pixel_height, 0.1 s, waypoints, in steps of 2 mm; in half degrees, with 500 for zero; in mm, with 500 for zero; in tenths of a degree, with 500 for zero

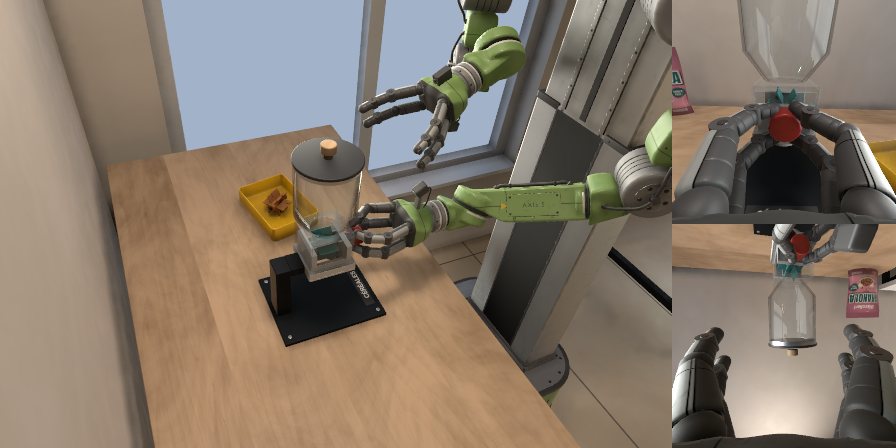R 121 479 776, -76 37 -53, 57 0 -82, 126, tips 18 -74 147, 18 74 147, -18 74 147, -18 -74 146. L 66 650 699, -92 0 -39, -39 0 92, 9, tips 20 12 145, 18 -13 145, -18 -10 144, -18 11 145. Base. Camera 1559, 3 66 75, 100 -5 0

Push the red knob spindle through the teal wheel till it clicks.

R393133540500500500500t500500500i500499501m500500500r500500500 L355234455500499500491t499505500i500501498m500497499r500501498 B499500500
